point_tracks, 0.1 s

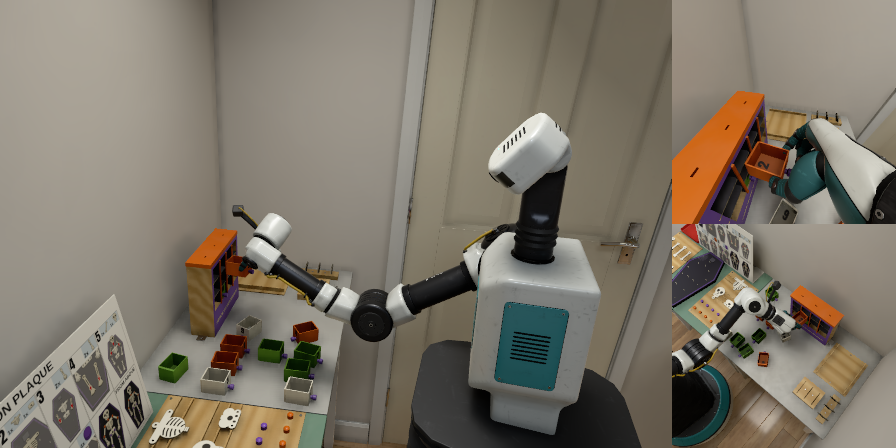R -246 106 1341, -57 69 44, 25 -37 90, 24, tips 15 20 124, 14 73 125, 6 45 63, -10 42 56, -22 41 51. Base. Camera 831, 5 -92 -39
0: (267.8, 231.6, 1.288)
1: (242.3, 265.1, 1.321)
2: (249.1, 258.0, 1.361)
3: (0.015, 0.020, 0.124)
4: (0.014, 0.073, 0.125)
5: (0.006, 0.045, 0.063)
6: (-0.010, 0.042, 0.056)
7: (-0.022, 0.041, 0.051)
base: (0.000, 0.000, 0.000)

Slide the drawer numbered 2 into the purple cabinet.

0: (267.0, 231.2, 1.288)
1: (242.6, 263.5, 1.328)
2: (247.1, 258.8, 1.354)
3: (0.015, 0.036, 0.121)
4: (0.016, 0.057, 0.122)
5: (0.006, 0.045, 0.062)
6: (-0.010, 0.043, 0.055)
7: (-0.022, 0.042, 0.050)
